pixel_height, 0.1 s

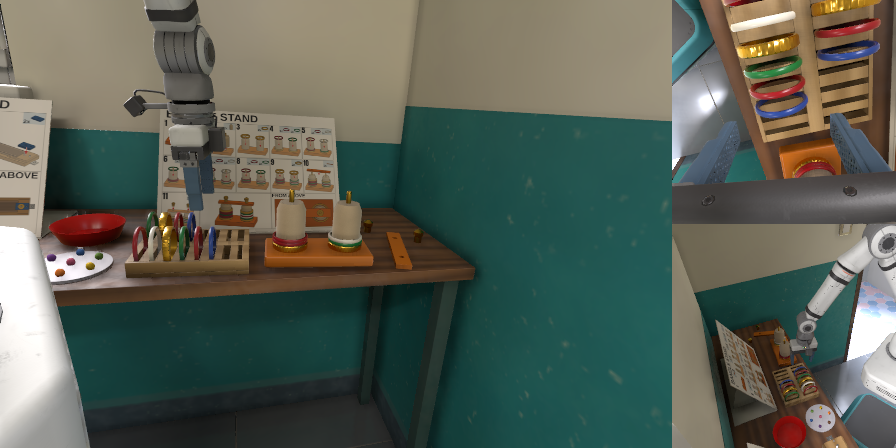R -220 165 609, 4 100 9, -11 -8 99, 77. Base. Camera 302, 2 32 95, 100 -7 0

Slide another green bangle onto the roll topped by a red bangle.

R188204117497494483500 B500500500
